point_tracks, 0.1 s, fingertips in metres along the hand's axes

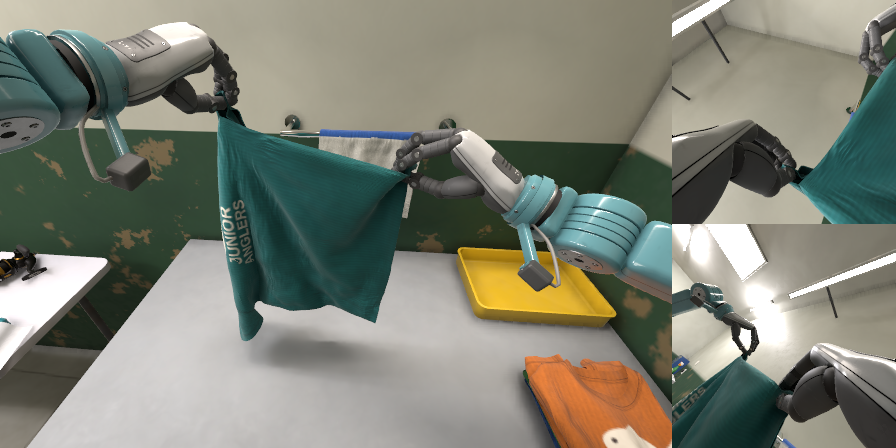R 88 -67 394, -80 4 60, -31 -89 -35, 0, tips 9 44 121, 17 52 124, 3 57 125. L -147 -159 378, 10 5 99, -53 85 2, 0, tips 15 -45 121, 23 -55 125, 4 -54 123. Base. Head 6 36. Camera 624, 0 -81 -58
0: (503.3, 157.1, 0.322)
1: (402.6, 179.8, 0.398)
2: (399.2, 165.7, 0.391)
3 thumb: (0.009, 0.044, 0.121)
4 index: (0.017, 0.052, 0.124)
5 middle: (0.003, 0.057, 0.125)
10: (153.5, 35.7, 0.259)
11: (216.2, 105.7, 0.378)
12: (224.5, 92.4, 0.378)
13 thumb: (0.015, -0.045, 0.121)
14 index: (0.023, -0.055, 0.125)
15 middle: (0.004, -0.054, 0.123)
base: (0.000, 0.000, 0.000)
head: (0.101, 0.621)

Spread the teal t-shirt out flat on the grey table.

0: (504.8, 153.8, 0.318)
1: (403.2, 177.4, 0.395)
2: (399.6, 163.2, 0.388)
3 thumb: (0.018, 0.063, 0.112)
4 index: (0.020, 0.038, 0.117)
5 middle: (0.005, 0.050, 0.121)
10: (152.8, 37.7, 0.260)
11: (215.9, 107.3, 0.379)
12: (224.1, 94.1, 0.379)
13 thumb: (0.018, -0.063, 0.112)
14 index: (0.020, -0.040, 0.118)
15 middle: (0.005, -0.050, 0.121)
head: (0.100, 0.622)
